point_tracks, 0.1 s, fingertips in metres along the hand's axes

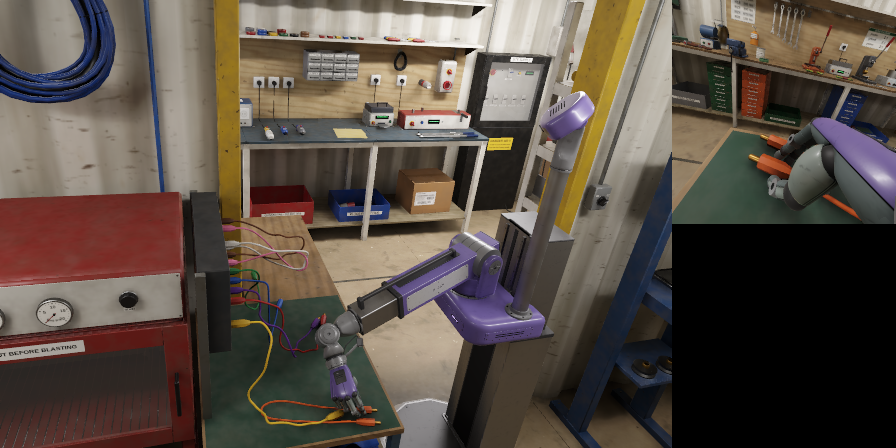R 70 543 1475, 40 85 33, 4 35 -94, 21, tips 17 29 122, 24 65 123, 6 66 123, -8 32 78, -18 32 71. Base. Camera 1157, 8 -89 -45
0: (342.9, 376.5, 1.435)
1: (358.3, 402.3, 1.494)
2: (359.5, 412.0, 1.455)
3 thumb: (0.017, 0.029, 0.122)
4 index: (0.024, 0.065, 0.123)
5 middle: (0.006, 0.066, 0.123)
6 ring: (-0.008, 0.032, 0.078)
7 little: (-0.018, 0.032, 0.071)
base: (0.000, 0.000, 0.000)

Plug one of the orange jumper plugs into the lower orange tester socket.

0: (343.2, 377.2, 1.435)
1: (358.6, 403.7, 1.491)
2: (359.7, 412.1, 1.458)
3 thumb: (0.015, 0.033, 0.122)
4 index: (0.024, 0.066, 0.123)
5 middle: (0.006, 0.061, 0.123)
6 ring: (-0.008, 0.031, 0.077)
